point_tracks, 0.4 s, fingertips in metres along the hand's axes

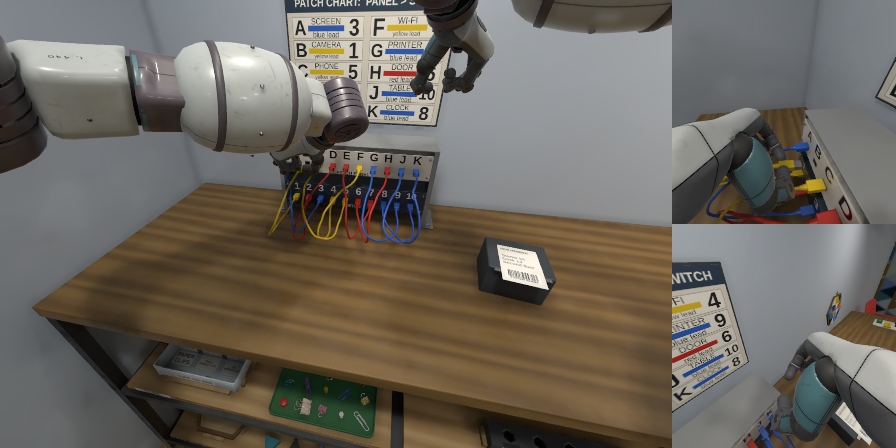R 199 -260 542, -14 41 90, 96 -15 22, 14, tips 24 34 133, 26 83 135, 9 54 93. L -93 -134 701, 5 42 91, 100 6 -8, 2, tips 25 -41 133, 27 -70 136, 9 -56 78. Base. Head -5 34. Camera 456, 0 -83 -56
0: (470.6, 29.2, 0.433)
1: (427.5, 92.8, 0.538)
2: (442.7, 91.9, 0.546)
3 thumb: (0.024, 0.034, 0.133)
4 index: (0.026, 0.083, 0.135)
5 middle: (0.009, 0.054, 0.093)
10: (289.8, 138.8, 0.592)
11: (303.1, 171.4, 0.700)
12: (294.8, 171.0, 0.702)
13 thumb: (0.025, -0.041, 0.133)
14 index: (0.027, -0.070, 0.136)
15 middle: (0.009, -0.056, 0.078)
base: (0.000, 0.000, 0.000)
head: (-0.086, 0.592)

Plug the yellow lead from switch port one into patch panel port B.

0: (470.8, 28.8, 0.433)
1: (427.5, 92.6, 0.538)
2: (442.7, 91.8, 0.545)
4 index: (0.025, 0.083, 0.135)
10: (291.1, 139.4, 0.600)
11: (304.0, 171.2, 0.709)
12: (296.4, 170.8, 0.710)
13 thumb: (0.025, -0.049, 0.130)
14 index: (0.029, -0.062, 0.132)
head: (-0.085, 0.592)
